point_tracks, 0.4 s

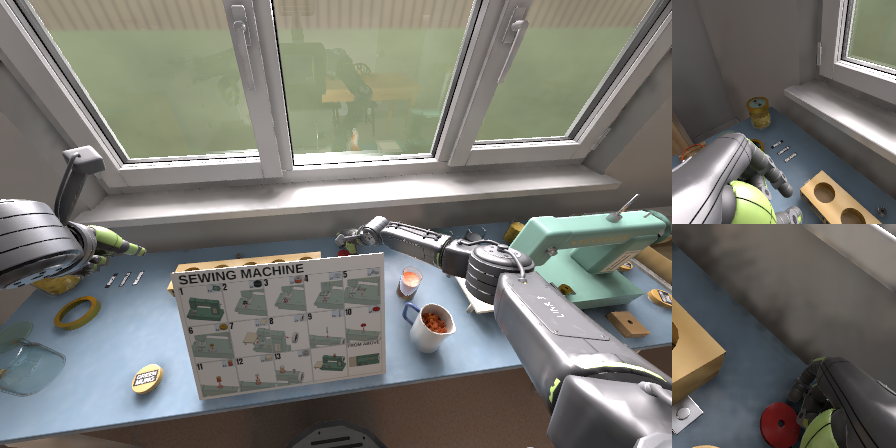R 29 109 825, -15 78 61, -41 -61 68, 30, tips 16 16 107, 16 78 108, 6 44 75, -10 40 66, -21 39 60. L -364 46 415, 12 30 95, 97 16 -17, 2, tips 15 -34 124, 16 -60 125, 7 -43 74, -10 -40 66, -21 -39 59. Base. Camera 637, 0 -74 -68
0: (349.5, 227.9, 0.751)
1: (346.3, 258.9, 0.808)
2: (340.1, 248.9, 0.842)
3: (0.016, 0.016, 0.107)
4: (0.016, 0.078, 0.108)
5: (0.006, 0.044, 0.075)
6: (-0.010, 0.040, 0.066)
7: (-0.021, 0.039, 0.060)
10: (41.9, 230.5, 0.301)
11: (135.3, 249.9, 0.413)
12: (125.0, 247.7, 0.417)
13: (0.015, -0.034, 0.124)
14: (0.016, -0.060, 0.125)
15: (0.007, -0.043, 0.074)
16: (-0.010, -0.040, 0.066)
17: (-0.021, -0.039, 0.059)
base: (0.000, 0.000, 0.000)

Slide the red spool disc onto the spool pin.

0: (349.4, 228.7, 0.753)
1: (345.9, 258.9, 0.811)
2: (340.5, 250.1, 0.841)
3: (0.016, 0.020, 0.106)
4: (0.016, 0.073, 0.108)
10: (42.0, 230.4, 0.301)
11: (135.3, 249.8, 0.413)
12: (125.0, 247.6, 0.417)
13: (0.016, -0.034, 0.124)
14: (0.016, -0.061, 0.125)
15: (0.007, -0.043, 0.073)
